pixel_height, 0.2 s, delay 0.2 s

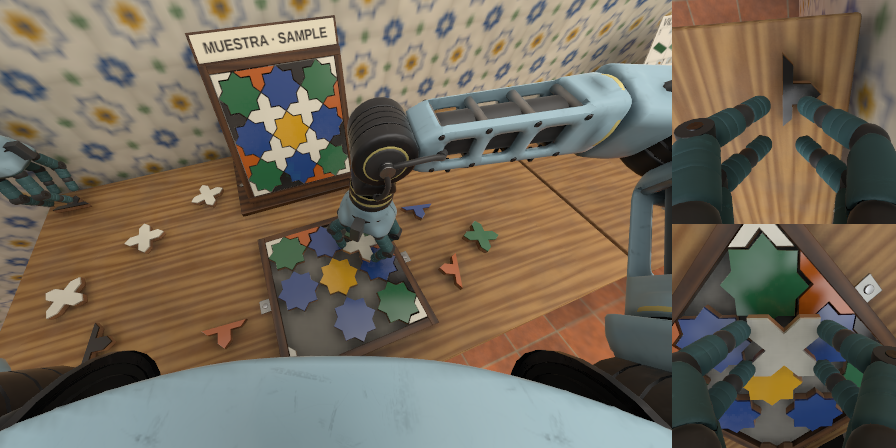R 50 374 200, 2 100 0, 90 -1 -43, 49, tips 19 -33 131, 19 33 131, -19 33 131, -19 -33 131. L -612 382 323, 2 100 0, -27 1 96, 20, tips 19 18 131, 19 -18 131, -19 -18 131, -19 18 131. Base. Head 0 57. Camera 439, 0 84 54, 100 0 0

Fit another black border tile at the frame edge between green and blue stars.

R350244056500499502485t500508499i500487498m500487498r500513498 L057196040500501502499t500500500i500500500m500500500r500500500 B500500500 E499500
